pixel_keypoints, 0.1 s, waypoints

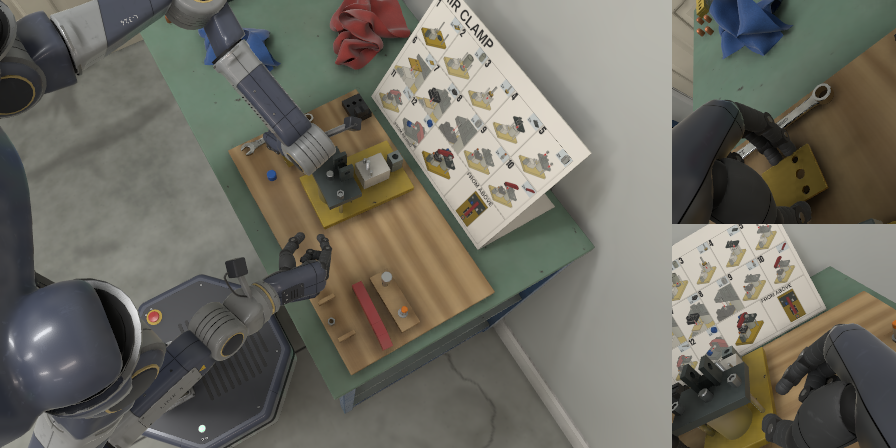R -45 27 970, 9 -64 76, 100 8 -5, 10, tips 15 29 124, 15 64 125, 6 43 74, -10 40 66, -21 39 59. L -85 -153 1160, 0 35 94, 48 82 -31, 41, tips 15 -19 124, 24 -75 126, 6 -74 125, -10 -40 64, -21 -39 58. Base. Camera 1049, -2 -37 -93

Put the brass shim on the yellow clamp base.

R464595500464520500483522500t500501500i501500500m500501500r500500499l500500500 L455346500465404502453379498t500494499i499505499m500504499r500500496l501500497 B500500500
